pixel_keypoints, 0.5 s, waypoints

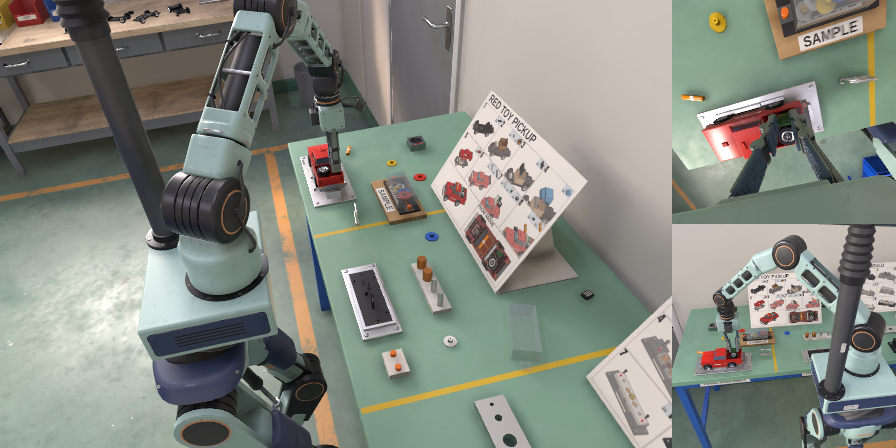R -3 -171 1392, 9 77 63, 19 61 -77, 21. Base. Camera 835, -9 -77 -63

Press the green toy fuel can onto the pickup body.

R494354506498409500499415511
